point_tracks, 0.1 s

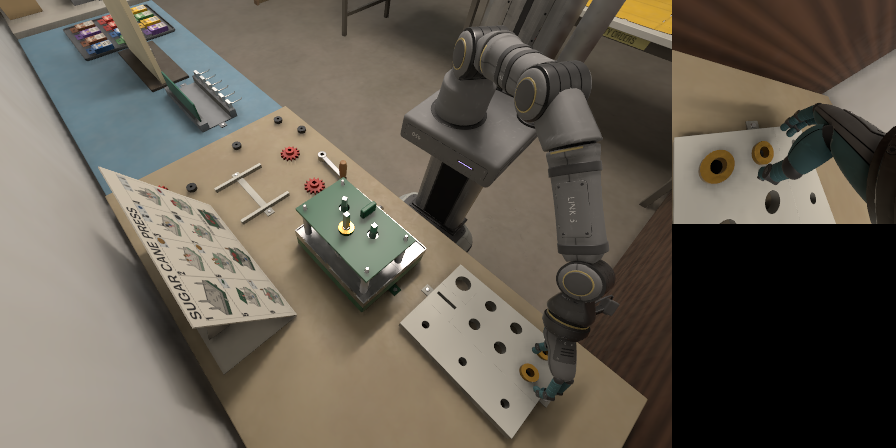R 392 280 593, 0 55 84, -19 82 -54, 59, tips 13 4 105, 17 75 106, 3 75 105. Base. Camera 718, -1 -55 -83
0: (580.5, 356.9, 0.493)
1: (535.8, 347.3, 0.615)
2: (542.8, 391.5, 0.572)
3: (0.013, 0.004, 0.105)
4: (0.017, 0.075, 0.106)
5: (0.003, 0.075, 0.105)
base: (0.000, 0.000, 0.000)

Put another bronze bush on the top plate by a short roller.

0: (578.2, 357.4, 0.497)
1: (534.4, 349.1, 0.617)
2: (540.8, 390.2, 0.577)
3: (0.013, 0.007, 0.105)
4: (0.017, 0.071, 0.106)
5: (0.003, 0.070, 0.105)
